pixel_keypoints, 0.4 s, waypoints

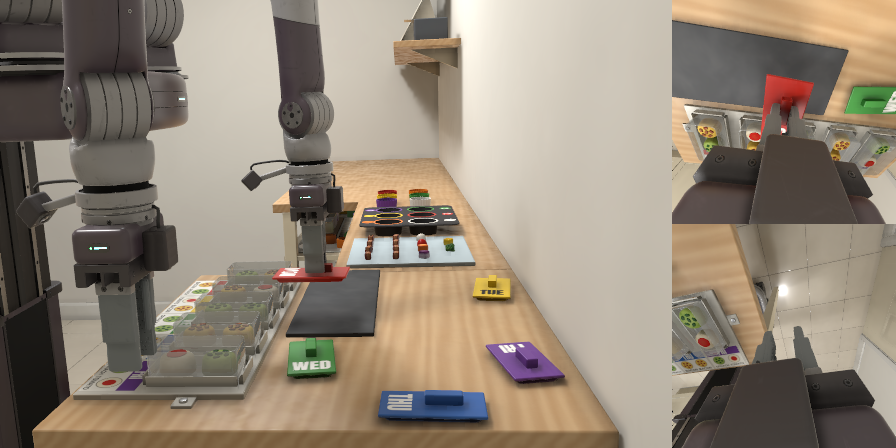R -189 116 631, 4 98 19, -8 19 -98, 28. L -31 59 1029, 6 98 18, -13 18 -97, 13. Base. Camera 330, -4 -98 -18

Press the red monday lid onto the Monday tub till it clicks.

R285496500 L438424600441533602444527595 B500500500
